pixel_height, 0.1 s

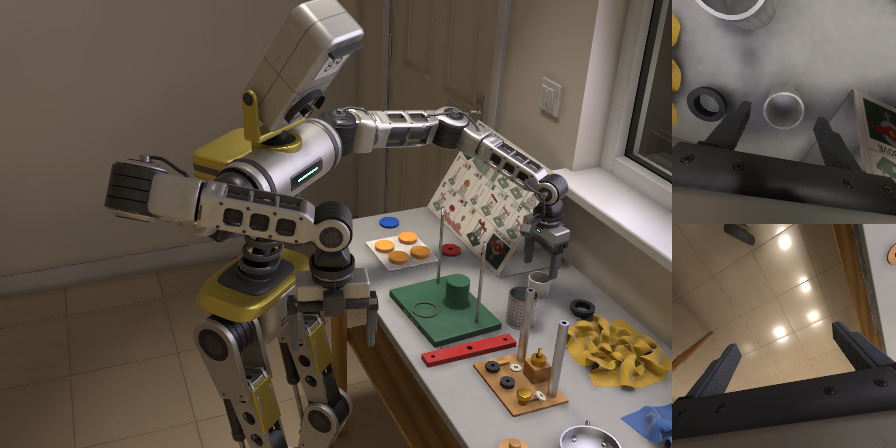R -9 753 982, 0 100 0, 100 0 9, 110. L 495 990 1579, 0 100 0, -49 0 87, 76. Base. Camera 1074, 0 48 88, 100 1 0

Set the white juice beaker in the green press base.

R332338321 L540268075 B500500500
